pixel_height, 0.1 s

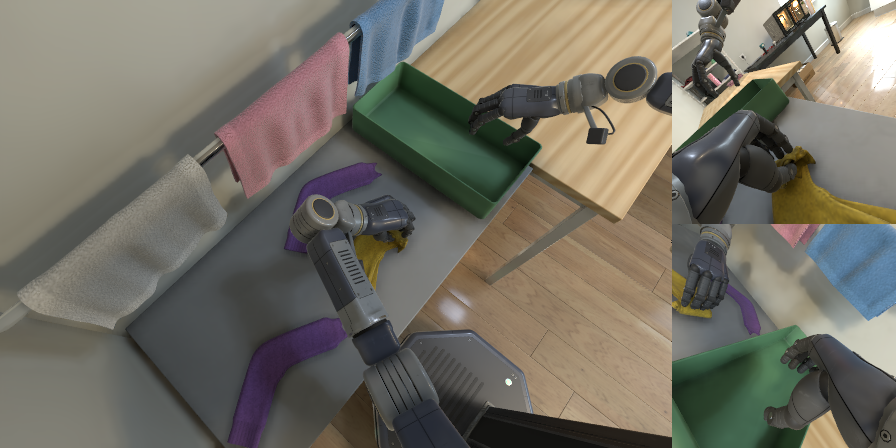R 313 641 480, -25 97 6, -94 -26 24, 64, tips 15 7 124, 21 86 125, 4 86 125, -13 87 122, -27 89 109. L 114 740 292, 29 95 4, -89 29 -35, 14, tips 15 -32 124, 21 -61 125, 4 -61 125, -13 -62 121, -28 -64 109. Camera 775, -2 92 40, 100 3 0

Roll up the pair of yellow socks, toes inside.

R491133134500500500499t500500500i500500500m500499500r500500500l500500500 L395234036495500513506t500504500i500497500m500496500r500496500l500497500
